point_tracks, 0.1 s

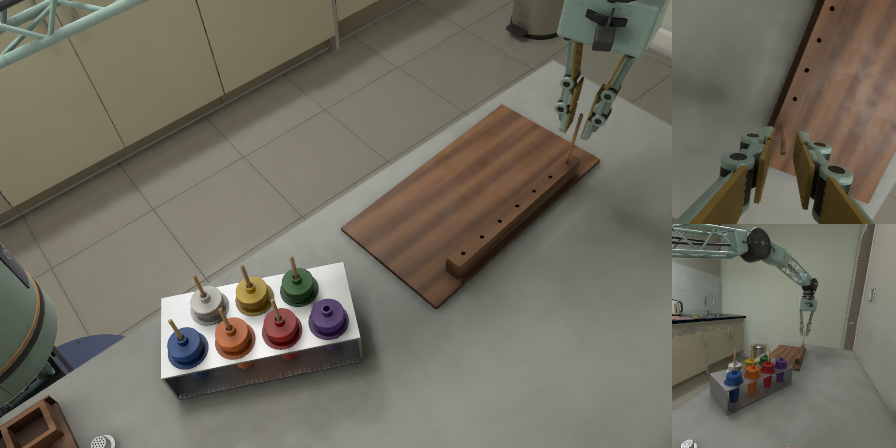R 396 -170 956, 9 61 79, -82 -40 40, 24. Base. Camera 1633, -9 -61 -79
0: (598.1, 56.9, 0.861)
1: (592.3, 122.8, 0.947)
2: (565.5, 113.9, 0.964)
base: (0.000, 0.000, 0.000)

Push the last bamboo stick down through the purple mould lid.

0: (597.9, 57.3, 0.861)
1: (584.8, 120.6, 0.952)
2: (572.6, 116.6, 0.960)
